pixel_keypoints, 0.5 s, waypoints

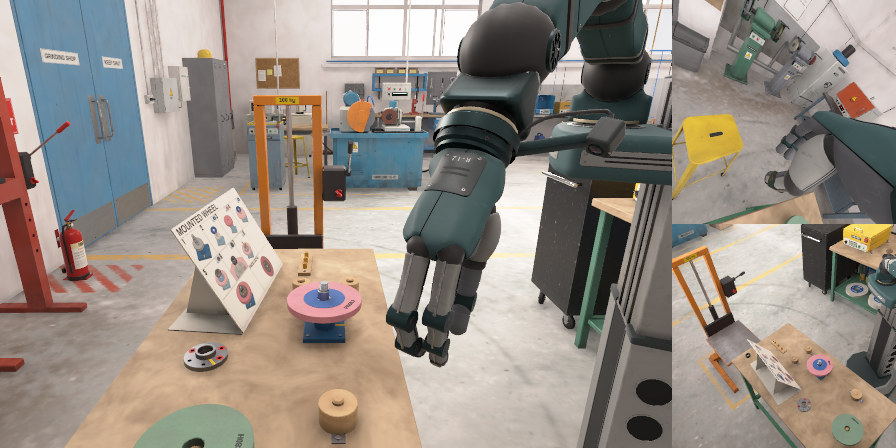R 84 83 327, 0 95 31, -62 24 -74, 30, tips 16 24 124, 21 69 126, 4 70 125. Base. Camera 572, 0 -95 -31

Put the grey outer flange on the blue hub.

R615429510616635512585680503t500500500i501500499m500500500 B563493371
